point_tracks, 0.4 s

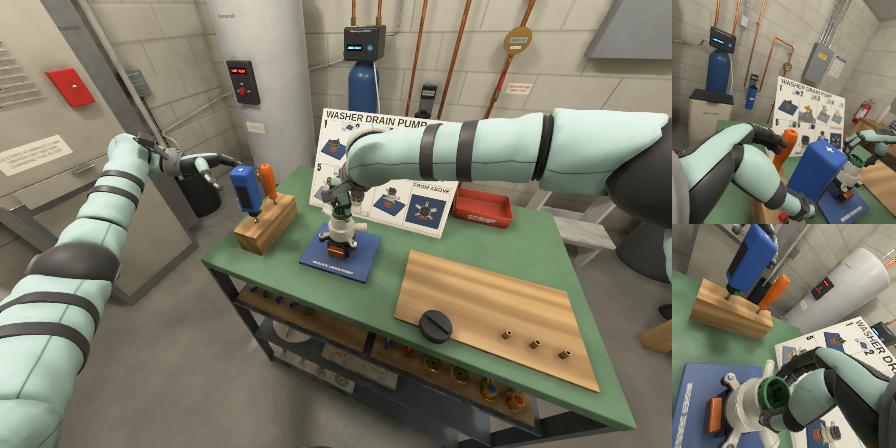R 13 -32 532, 4 72 69, -38 -63 68, 38, tips 13 12 105, 20 63 105, 6 62 105. L -251 -111 557, 81 59 -4, -46 57 -68, 70, tips 13 2 105, 20 -80 105, 5 -81 105. Base. Head 10 32. Camera 481, -3 -73 -68
0: (339.1, 162.0, 0.449)
1: (345.9, 216.6, 0.512)
2: (335.8, 201.9, 0.552)
3: (0.013, 0.012, 0.105)
4: (0.020, 0.063, 0.105)
5: (0.006, 0.062, 0.105)
10: (192.5, 148.7, 0.562)
11: (216.1, 185.8, 0.526)
12: (244.5, 169.6, 0.587)
13: (0.013, 0.002, 0.105)
14: (0.020, -0.080, 0.105)
15: (0.005, -0.081, 0.105)
base: (0.000, 0.000, 0.000)
head: (0.170, 0.560)

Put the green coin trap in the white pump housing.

0: (339.1, 162.7, 0.451)
1: (346.9, 218.7, 0.510)
2: (335.0, 201.4, 0.557)
3: (0.013, 0.007, 0.105)
4: (0.020, 0.068, 0.105)
5: (0.005, 0.068, 0.105)
10: (192.6, 148.7, 0.563)
11: (216.2, 185.8, 0.527)
12: (244.6, 169.5, 0.588)
13: (0.013, 0.002, 0.104)
14: (0.020, -0.081, 0.105)
15: (0.005, -0.080, 0.105)
